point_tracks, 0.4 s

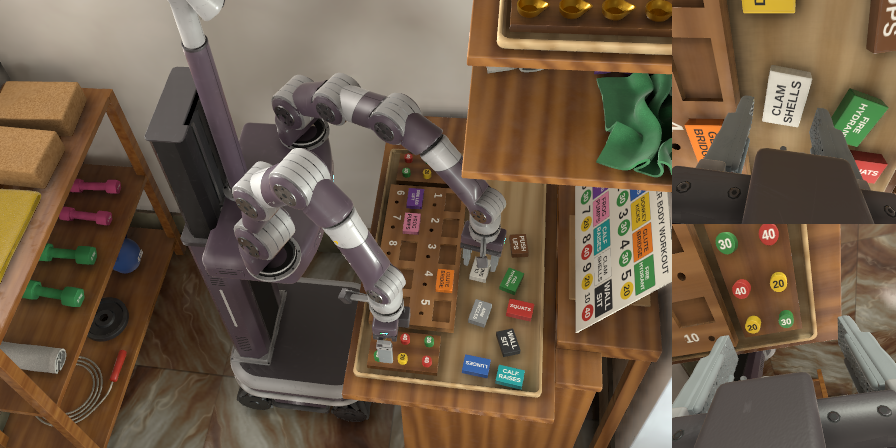R 115 243 1689, 10 57 81, -17 82 -55, 94. L 347 90 1873, 9 58 81, 94 23 -26, 54. Base. Camera 2443, -10 -58 -81
0: (385.9, 308.5, 1.592)
1: (391.6, 312.1, 1.721)
2: (384.8, 359.3, 1.658)
10: (483.0, 231.9, 1.775)
11: (494.9, 264.1, 1.863)
12: (464.6, 256.7, 1.882)
base: (0.000, 0.000, 0.000)

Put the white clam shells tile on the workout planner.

0: (385.8, 308.5, 1.592)
1: (391.5, 312.1, 1.721)
2: (384.7, 359.3, 1.658)
10: (483.5, 231.8, 1.776)
11: (495.6, 264.0, 1.863)
12: (465.3, 256.6, 1.883)
